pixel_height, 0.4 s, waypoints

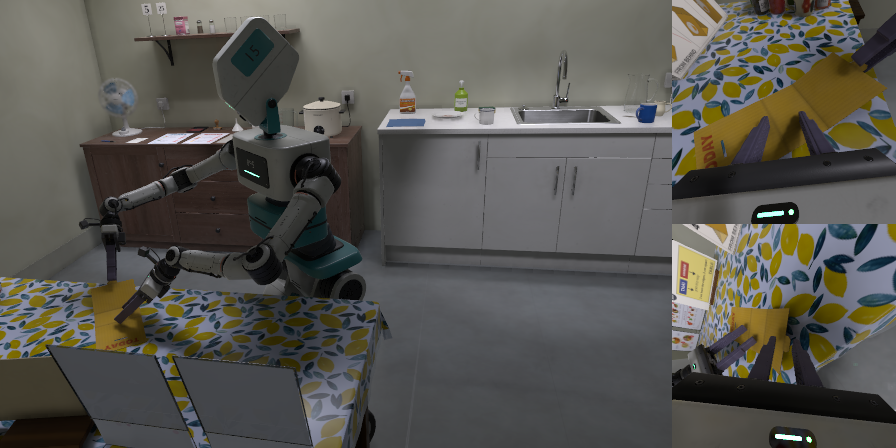R -773 775 1506, 14 71 -69, -30 69 65, 31. L -681 807 1346, -75 66 -2, -3 0 100, 55. Base. Camera 825, -2 38 92, 100 6 0

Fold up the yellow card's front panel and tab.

R111278050500500500469 L123312015500500499500 B500500500
